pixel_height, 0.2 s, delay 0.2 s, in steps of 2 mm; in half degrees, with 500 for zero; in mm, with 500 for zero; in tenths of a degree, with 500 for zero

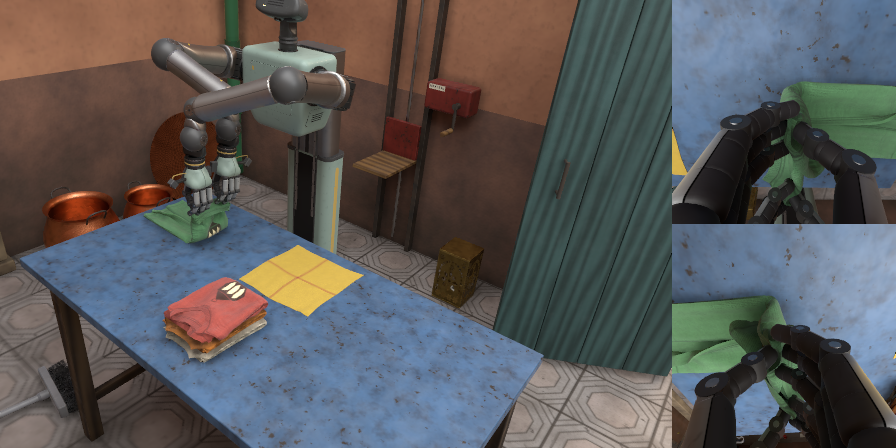R -315 789 1552, -9 99 -10, 76 0 -66, 2, tips 0 -15 144, 23 -3 144, 0 4 147, -23 -4 145. L -379 787 1464, -3 100 1, -76 -2 65, 2, tips 0 17 143, 23 5 144, 0 -3 147, -23 2 144. Base. Camera 1716, 3 48 87, 100 -6 0

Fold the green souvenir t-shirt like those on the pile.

R215192466498500502498t500508497i500499500m500492496r500499500 L188203466500500501498t500495498m500506497r500500500 B500500500
